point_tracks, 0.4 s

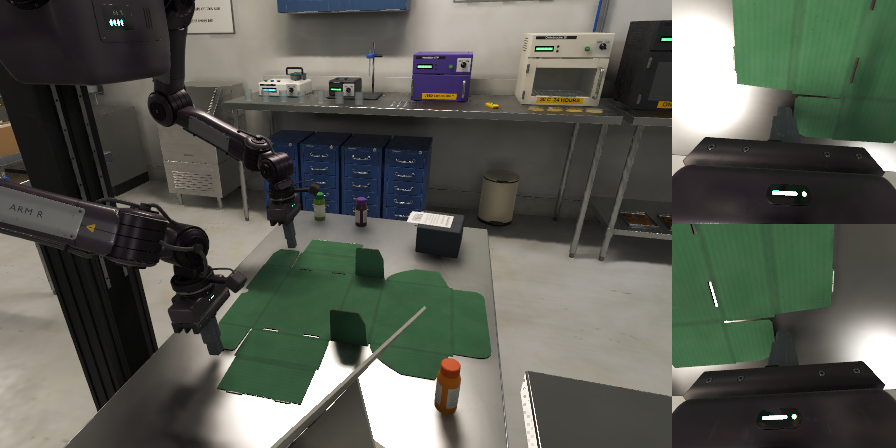R -219 222 761, 15 91 39, -25 42 -87, 0. L -119 50 1129, 14 92 37, -24 40 -89, 0. Base. Camera 544, -1 -91 -42
0: (195.8, 289.7, 0.714)
1: (216.8, 342.1, 0.769)
2: (211.3, 349.6, 0.752)
10: (282.4, 199.9, 1.084)
11: (289.6, 243.4, 1.120)
12: (292.1, 240.2, 1.138)
base: (0.000, 0.000, 0.000)

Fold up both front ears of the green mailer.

0: (198.3, 287.8, 0.721)
1: (221.0, 336.9, 0.783)
2: (215.8, 344.6, 0.766)
10: (281.8, 200.9, 1.078)
11: (288.3, 245.6, 1.107)
12: (290.8, 242.7, 1.126)
